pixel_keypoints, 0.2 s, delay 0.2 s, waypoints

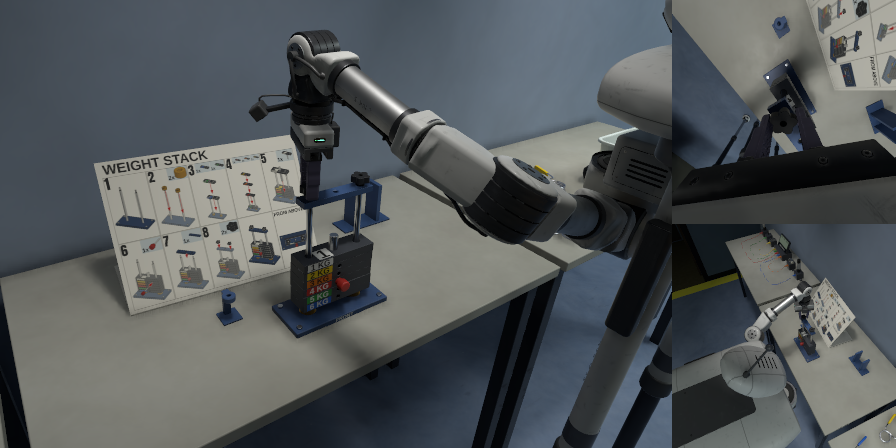R -46 -63 865, -6 87 49, -28 -48 83, 33. Base. Camera 652, 4 -87 -49

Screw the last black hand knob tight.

R477344500471447518479442483 B500500500
